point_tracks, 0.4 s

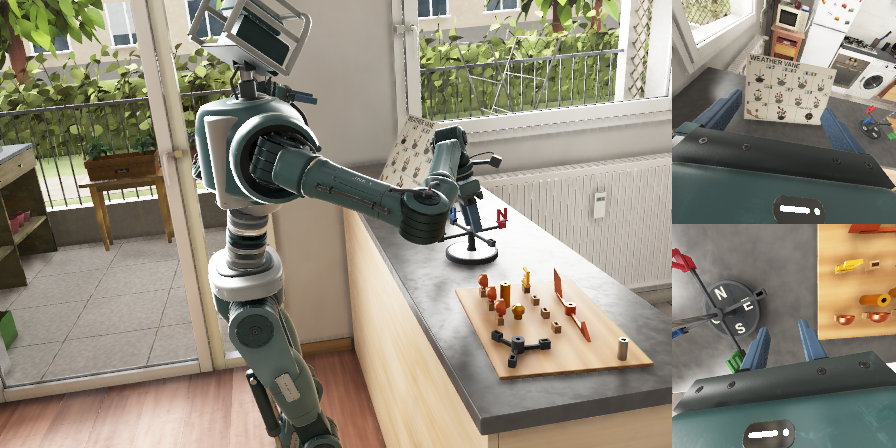R 320 0 1345, 33 88 35, 15 31 -94, 41. L -82 -413 1902, 97 14 22, 16 32 -93, 110. Base. Camera 612, -9 -94 -33
0: (459.0, 176.2, 1.303)
1: (467.3, 218.8, 1.373)
2: (477.1, 227.0, 1.317)
10: (274.2, 90.8, 1.876)
11: (312.6, 100.2, 1.842)
12: (307.8, 95.5, 1.963)
base: (0.000, 0.000, 0.000)

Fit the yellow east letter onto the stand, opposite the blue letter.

0: (493.3, 184.7, 1.244)
1: (494.3, 231.2, 1.312)
2: (503.6, 240.5, 1.255)
10: (274.2, 90.8, 1.876)
11: (312.7, 100.2, 1.841)
12: (307.8, 95.5, 1.963)
